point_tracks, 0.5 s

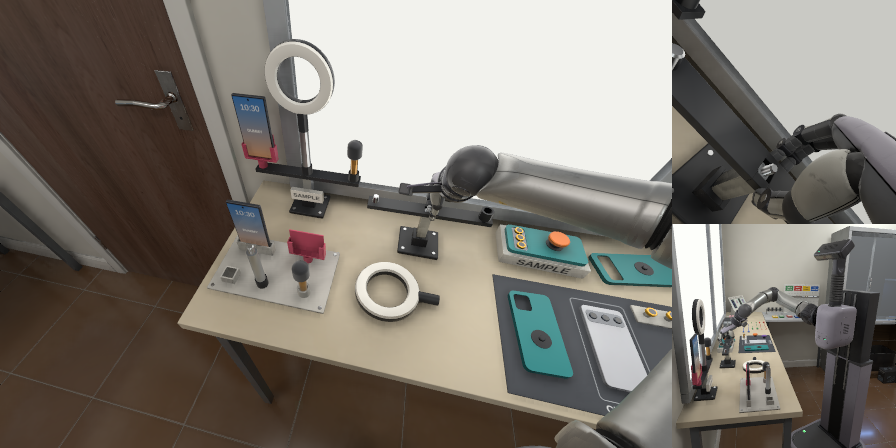R 199 -31 626, 0 66 75, 21 -73 65, 25, tips 12 20 104, 20 57 105, 5 57 105, -9 36 47. Base. Head -10 48. Camera 1361, 0 -67 -74
0: (448.3, 160.1, 0.536)
1: (431.7, 215.6, 0.611)
2: (431.8, 200.4, 0.640)
3: (0.012, 0.020, 0.104)
4: (0.020, 0.057, 0.105)
5: (0.005, 0.057, 0.105)
6: (-0.009, 0.036, 0.047)
base: (0.000, 0.000, 0.000)
head: (-0.175, 0.837)

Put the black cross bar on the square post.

0: (447.2, 163.5, 0.541)
1: (430.9, 215.5, 0.621)
2: (431.0, 205.4, 0.640)
3: (0.015, 0.042, 0.097)
4: (0.019, 0.046, 0.102)
5: (0.004, 0.048, 0.101)
head: (-0.172, 0.837)
